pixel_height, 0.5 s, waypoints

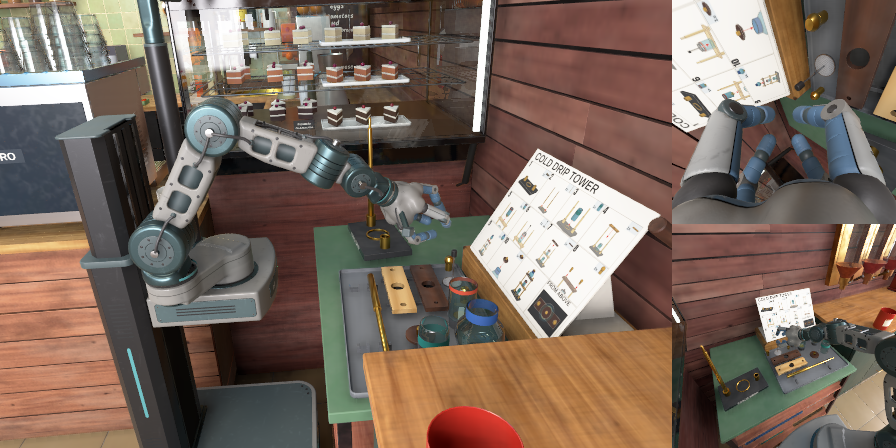R 214 446 997, 72 58 37, -58 21 79, 39, tips 0 -29 157, 29 0 157, 0 29 157, -29 0 157. Camera 625, -2 41 91, 100 4 0

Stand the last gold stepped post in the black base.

R423248153502557540501t500499500i501500500m500501500r500500500
